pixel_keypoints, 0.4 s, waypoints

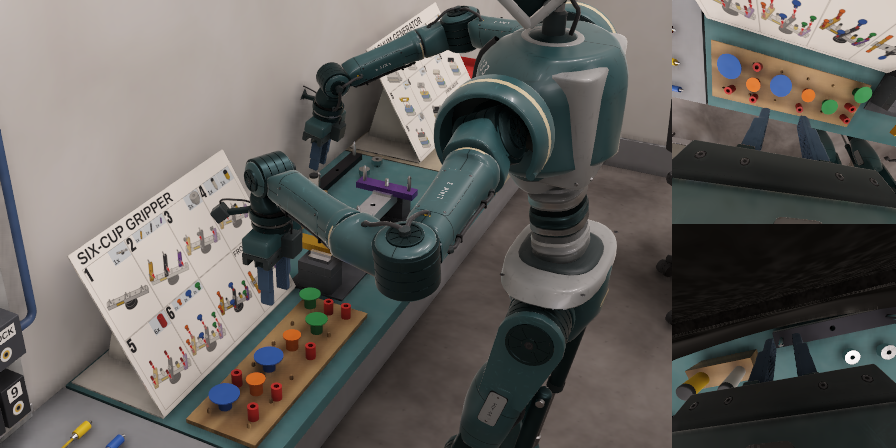R -41 -143 2136, -17 79 59, 47 -46 75, 24. L -98 105 1517, 1 86 50, 45 -45 77, 40. Base. Camera 1027, 0 -86 -50

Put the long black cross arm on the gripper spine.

R490351502476424502486412502
